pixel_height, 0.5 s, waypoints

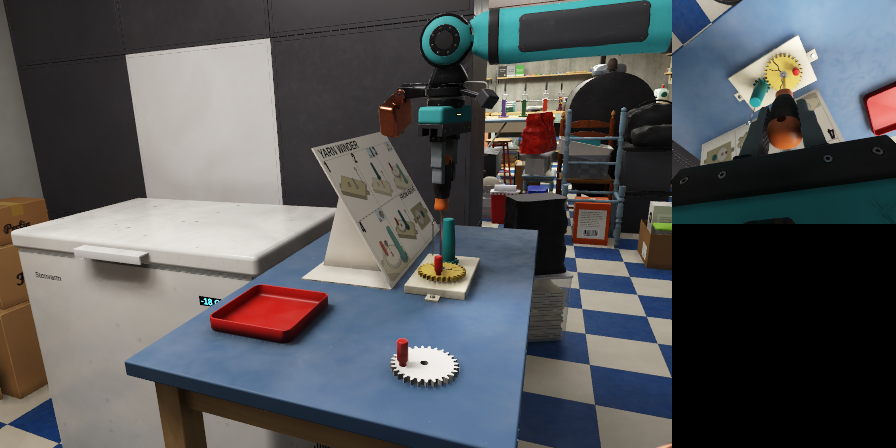R 187 138 842, -2 100 1, -64 0 -77, 31. Camera 347, -1 25 97, 100 5 0

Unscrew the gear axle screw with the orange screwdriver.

R441176207499643500491
